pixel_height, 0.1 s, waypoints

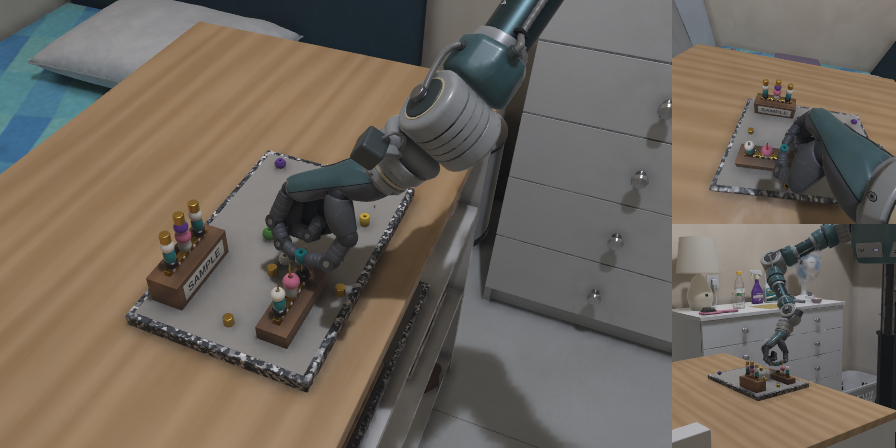R -44 508 488, -27 89 -36, -80 0 60, 2, tips 18 33 106, 18 57 109, 6 43 70, -10 40 62, -21 39 56. Base. Camera 571, -1 68 73, 100 1 0

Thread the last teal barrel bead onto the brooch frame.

R299269053500502500498t500501499i500497499m500500501r500500500l501501501 B500499500
